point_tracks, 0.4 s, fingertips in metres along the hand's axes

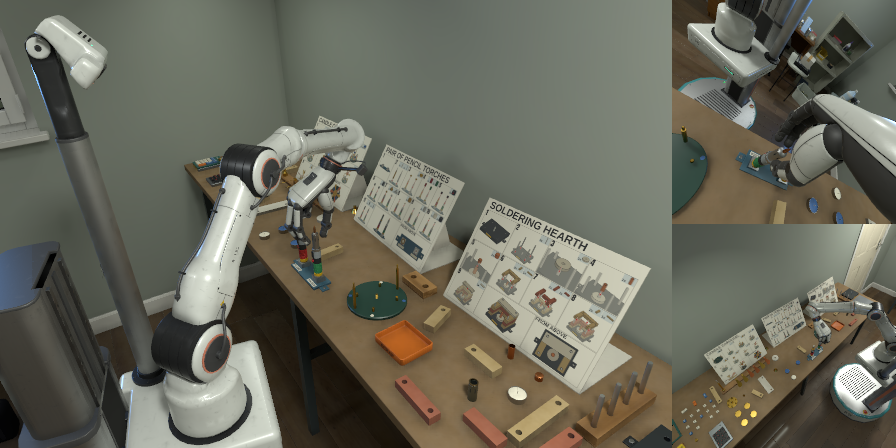R -66 31 1344, 7 87 48, -89 27 -36, 35, tips 20 35 177, 34 91 178, 9 92 178, -14 57 93, -30 56 84. Base. Camera 827, -7 -88 -48
0: (308.3, 196.1, 1.286)
1: (320.9, 231.2, 1.354)
2: (303.3, 236.5, 1.334)
3 thumb: (0.020, 0.035, 0.177)
4 index: (0.034, 0.091, 0.178)
5 middle: (0.009, 0.092, 0.178)
6 ring: (-0.014, 0.057, 0.093)
7 little: (-0.030, 0.056, 0.084)
base: (0.000, 0.000, 0.000)

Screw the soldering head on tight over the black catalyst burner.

0: (308.4, 196.1, 1.287)
1: (320.1, 231.5, 1.353)
2: (304.3, 236.2, 1.335)
3 thumb: (0.021, 0.041, 0.177)
7 little: (-0.030, 0.056, 0.085)
